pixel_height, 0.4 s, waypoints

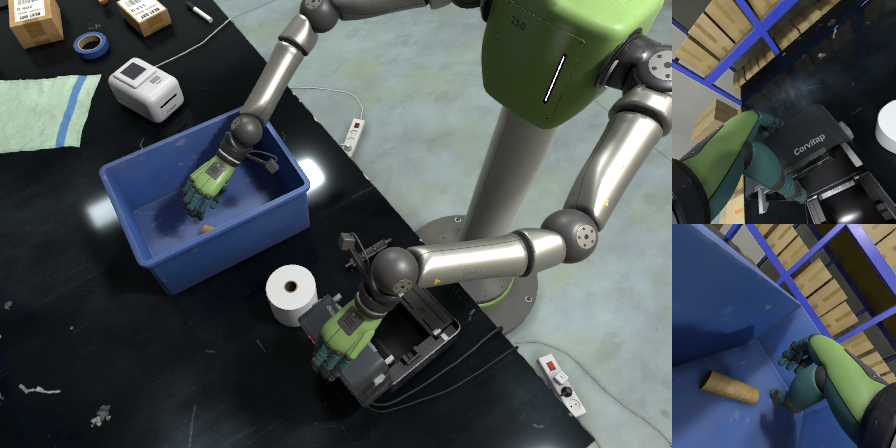R -349 1108 726, -38 91 -19, -48 -37 -80, 38, tips 15 20 124, 22 72 125, 4 73 125, -13 73 121, -27 71 110. L -14 965 336, 3 100 3, 79 -4 61, 96, tips 15 12 123, 21 -105 124, 4 -106 126, -13 -106 122, -28 -105 102. Camera 1225, -2 85 52, 100 3 0

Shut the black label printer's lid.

R205208123500500500501t500499500i499501500m500500500r500501500l500505500 L343340262500501501500t500500500i500500500m500500500r500500500l500500500
